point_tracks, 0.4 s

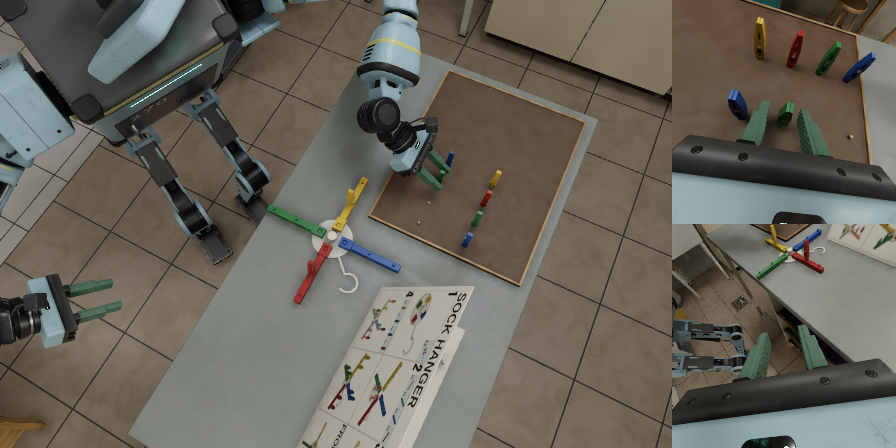R -414 131 924, 73 -16 67, 50 79 -35, 37. L 235 -106 1137, 71 57 42, -46 82 -34, 37. Base. Camera 1058, -4 -39 -92
0: (35.1, 313.0, 0.843)
1: (103.5, 281.7, 0.934)
2: (114.2, 307.9, 0.913)
10: (404.9, 142.1, 1.087)
11: (434.5, 186.2, 1.127)
12: (444.4, 166.2, 1.147)
base: (0.000, 0.000, 0.000)

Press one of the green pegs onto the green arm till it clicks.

0: (35.2, 313.1, 0.843)
1: (103.6, 281.7, 0.934)
2: (114.3, 308.0, 0.913)
10: (404.9, 142.1, 1.087)
11: (437.7, 179.7, 1.134)
12: (441.2, 172.6, 1.141)
